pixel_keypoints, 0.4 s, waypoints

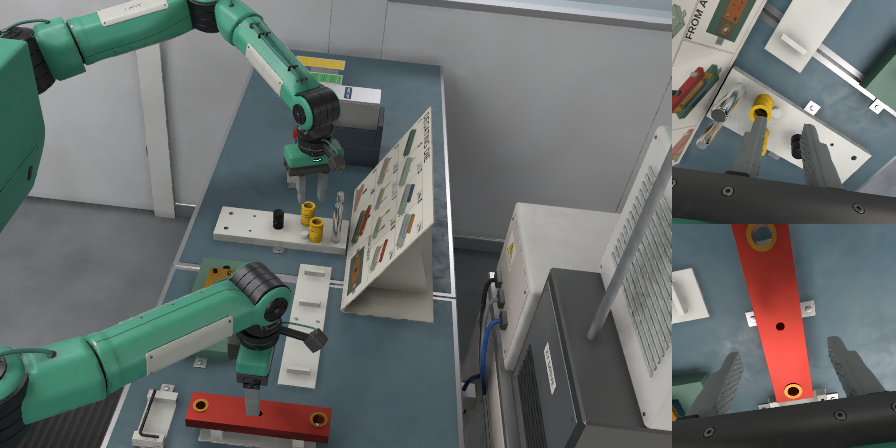R -126 261 1146, -8 78 62, -9 62 -78, 78. L -52 -59 1481, -7 77 64, -95 15 -29, 32. Base. Camera 1070, 7 -77 -63

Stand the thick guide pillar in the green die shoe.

R422665500427705500416777500 L504371517494452508506432525 B501499500
